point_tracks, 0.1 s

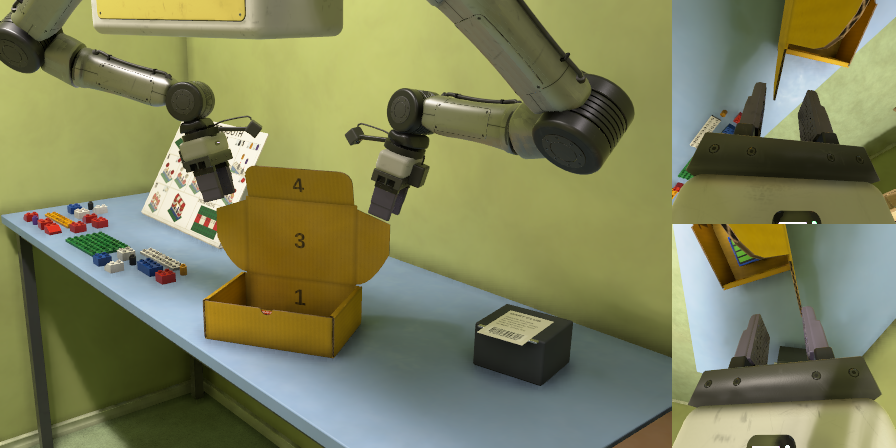R 85 -28 1309, -27 90 34, 41 -21 89, 40. L -219 -61 1419, 27 95 15, -29 23 -93, 40. Base. Camera 556, 1 -96 -27
0: (405.7, 141.1, 1.268)
1: (378.5, 210.1, 1.282)
2: (390.7, 203.3, 1.335)
10: (198.3, 128.1, 1.401)
11: (210.5, 193.6, 1.392)
12: (224.4, 187.5, 1.447)
base: (0.000, 0.000, 0.000)

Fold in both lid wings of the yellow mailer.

0: (411.9, 139.7, 1.283)
1: (382.9, 207.1, 1.298)
2: (392.0, 199.5, 1.352)
10: (199.4, 127.6, 1.409)
11: (212.1, 192.6, 1.399)
12: (226.8, 186.4, 1.454)
